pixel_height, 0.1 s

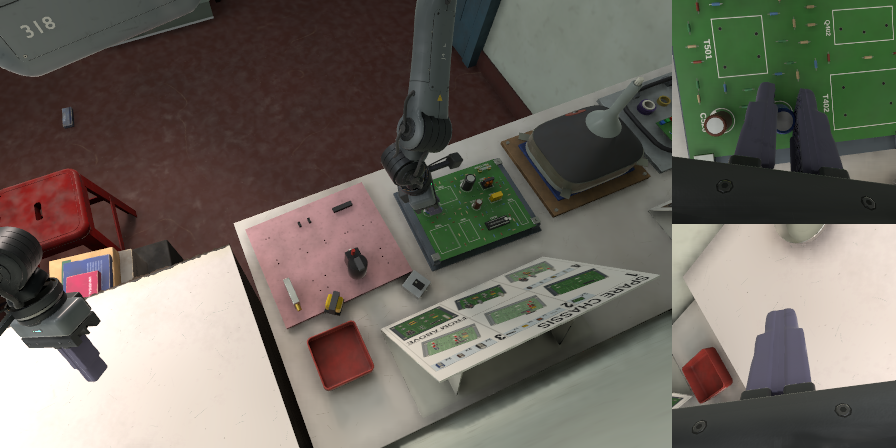R -365 697 99, 28 80 -52, -93 36 5, 0. L 224 908 493, 46 89 4, 10 -1 -100, 16. Base. Camera 970, 0 90 44, 100 0 0

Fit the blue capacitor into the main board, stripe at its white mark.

R093368274500500500501 L432205058500500500484 B500500500
